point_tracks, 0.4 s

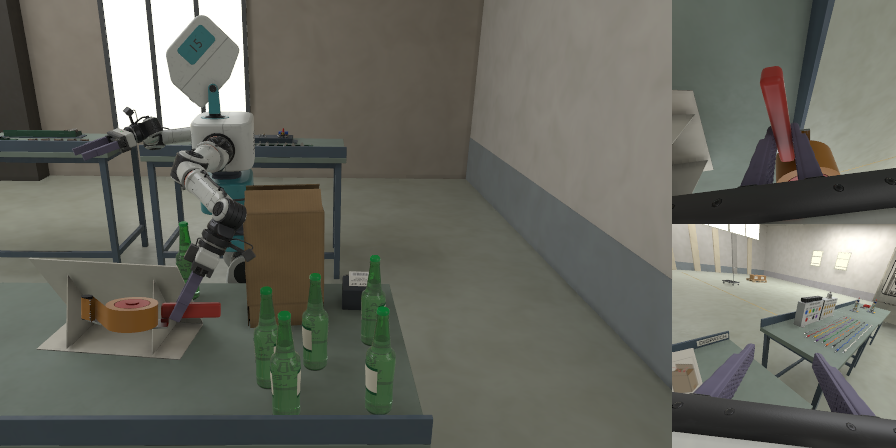R -854 -237 1758, -73 44 -52, -66 -26 71, 88. L -364 204 1198, -47 88 2, 22 14 -97, 22. Base. Camera 1592, 1 -94 -34
0: (114.8, 139.9, 1.821)
1: (86.0, 155.2, 1.720)
2: (75.9, 149.9, 1.797)
10: (200.4, 266.0, 1.196)
11: (175.4, 315.1, 1.178)
12: (176.7, 309.6, 1.218)
base: (0.000, 0.000, 0.000)

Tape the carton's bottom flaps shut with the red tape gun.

0: (114.7, 139.8, 1.823)
1: (85.9, 155.1, 1.722)
2: (75.8, 149.8, 1.798)
10: (213.3, 233.8, 1.165)
11: (180.3, 278.8, 1.139)
12: (181.3, 278.2, 1.158)
